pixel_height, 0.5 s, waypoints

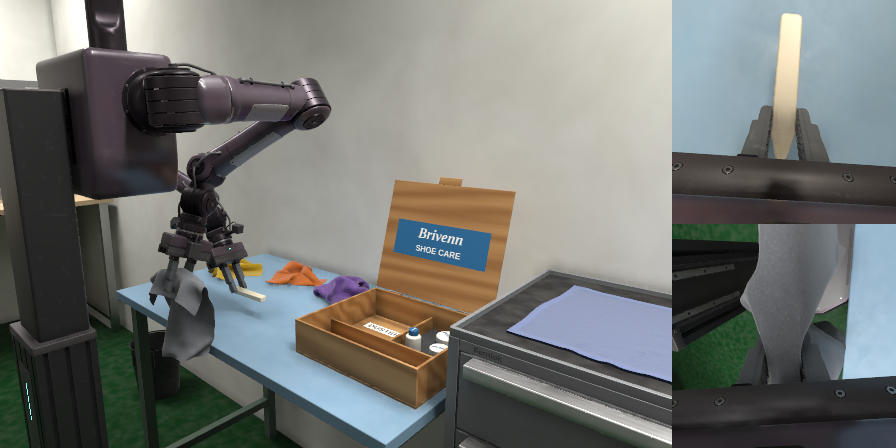R -376 377 1059, -25 93 -25, 65 36 67, 26. L -278 455 1280, 38 87 -32, -64 0 -77, 23. Base. Camera 523, 0 21 98, 100 0 0

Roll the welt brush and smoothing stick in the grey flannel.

R174298118482500516490 L217278077500502501478 B500500500
